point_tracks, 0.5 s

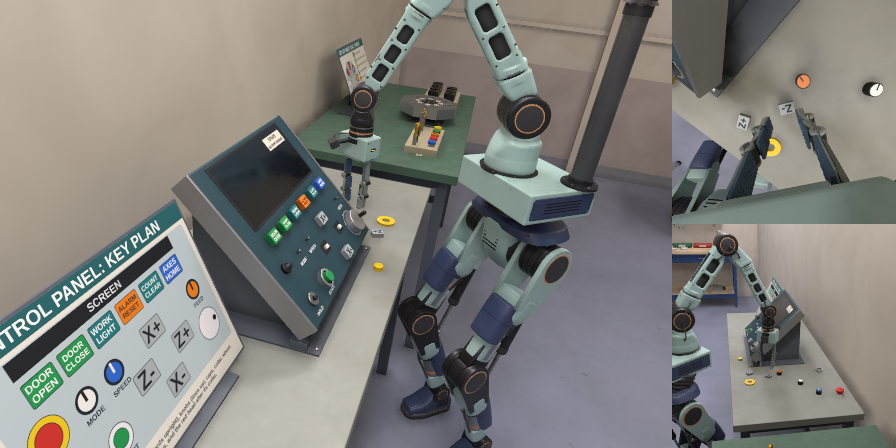R 50 -74 1433, -8 88 46, -70 -38 60, 44. Base. Camera 1480, 9 -88 -47
0: (357.4, 155.3, 1.377)
1: (361.5, 200.3, 1.414)
2: (344.8, 192.3, 1.452)
base: (0.000, 0.000, 0.000)

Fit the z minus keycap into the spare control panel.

0: (357.3, 159.1, 1.381)
1: (361.0, 203.8, 1.418)
2: (344.4, 195.6, 1.456)
